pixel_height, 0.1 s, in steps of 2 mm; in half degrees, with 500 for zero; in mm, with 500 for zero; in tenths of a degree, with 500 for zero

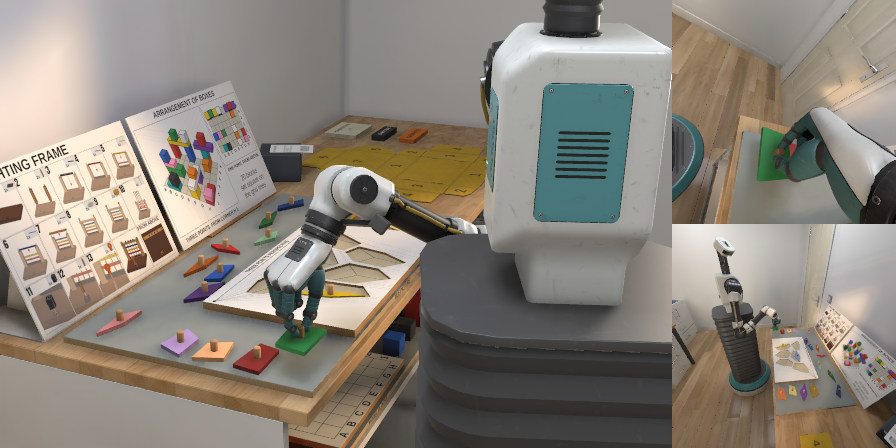R -55 620 1232, 0 100 0, -71 0 -70, 1, tips 15 35 124, 16 58 125, 7 45 63, -10 41 57, -22 41 51. Base. Camera 1567, 0 34 94, 100 0 0

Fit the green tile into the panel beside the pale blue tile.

R299326473500500500499t501506498i501494498m500500500r499501499l500501500 B495493505
